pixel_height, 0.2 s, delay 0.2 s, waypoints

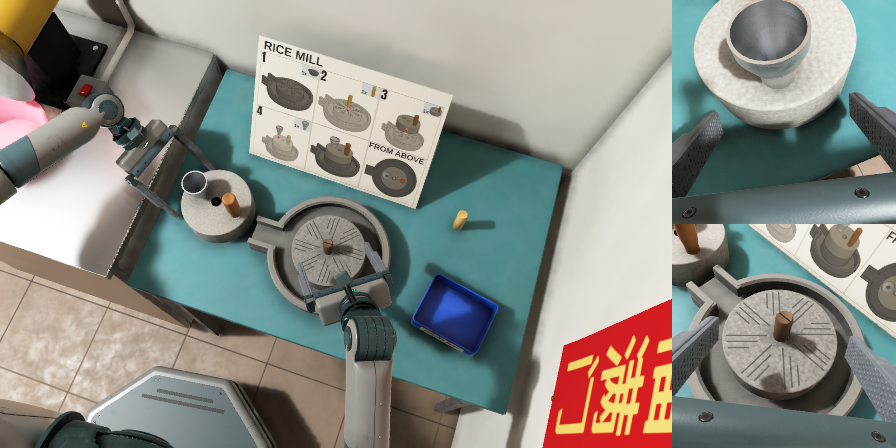R -17 1150 340, -23 67 71, 95 0 30, 128. L -351 1272 549, 57 73 -38, -55 0 -83, 128. Base. Camera 1303, -1 94 34, 100 1 0

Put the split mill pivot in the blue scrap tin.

R329252133500499499428 L190188032 B500500500
